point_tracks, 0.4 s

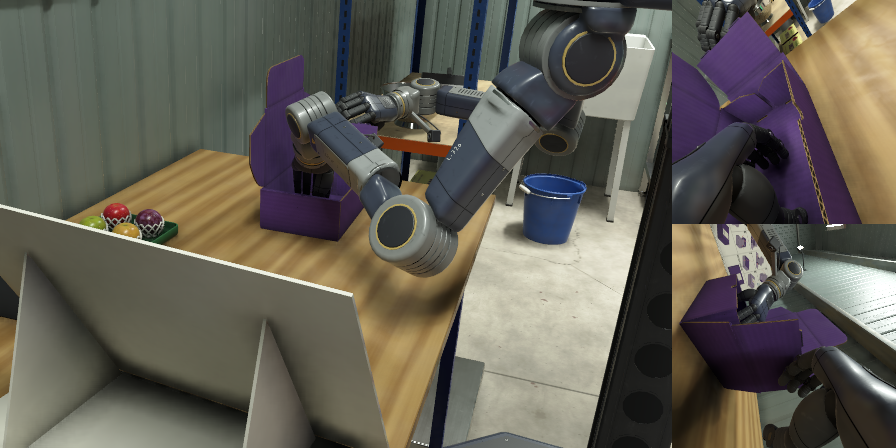R 11 -183 1493, -83 56 6, -22 -21 -95, 47, tips 15 16 124, 21 78 125, 4 77 125, -12 78 122, -27 80 109. L -34 -20 1304, -10 91 39, -9 38 -92, 60, tips 15 -8 124, 21 -83 125, 4 -84 125, -13 -85 122, -27 -87 109. Base. Camera 1280, 6 -92 -38
0: (387.6, 103.8, 1.485)
1: (343.5, 141.3, 1.525)
2: (336.8, 130.9, 1.461)
3: (0.015, 0.016, 0.124)
4: (0.021, 0.078, 0.125)
5: (0.004, 0.077, 0.125)
6: (-0.012, 0.078, 0.122)
7: (-0.027, 0.080, 0.109)
10: (323.1, 149.7, 1.257)
11: (314.1, 220.2, 1.267)
12: (319.1, 204.1, 1.340)
13: (0.015, -0.008, 0.124)
14: (0.021, -0.083, 0.125)
15: (0.004, -0.084, 0.125)
16: (-0.013, -0.085, 0.122)
17: (-0.027, -0.087, 0.109)
base: (0.000, 0.000, 0.000)

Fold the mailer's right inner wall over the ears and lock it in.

0: (380.6, 106.3, 1.426)
1: (334.8, 145.3, 1.465)
2: (327.5, 134.6, 1.402)
7: (-0.027, 0.081, 0.109)
10: (322.7, 155.9, 1.261)
11: (313.8, 226.2, 1.270)
12: (318.8, 210.4, 1.343)
13: (0.015, -0.009, 0.124)
14: (0.021, -0.084, 0.125)
17: (-0.027, -0.086, 0.109)
